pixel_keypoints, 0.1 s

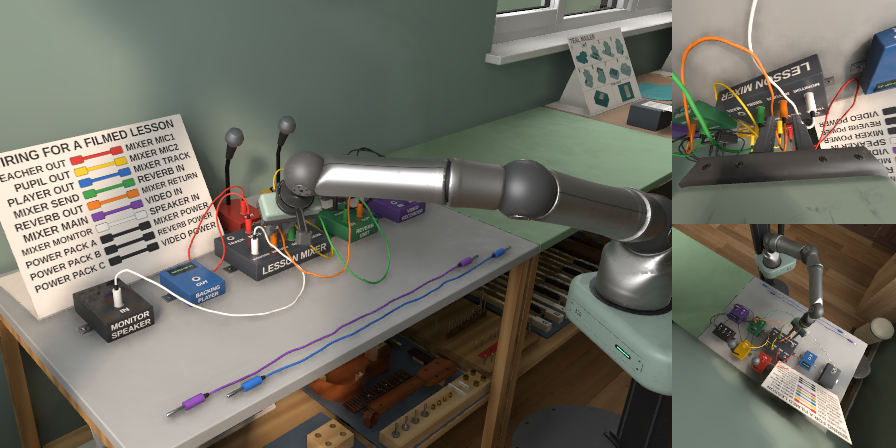R -115 8 1338, -29 42 86, -92 14 -38, 24. Base. Camera 687, 3 -90 -43

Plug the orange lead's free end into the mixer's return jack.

R456456491453495492432500492 B500500500
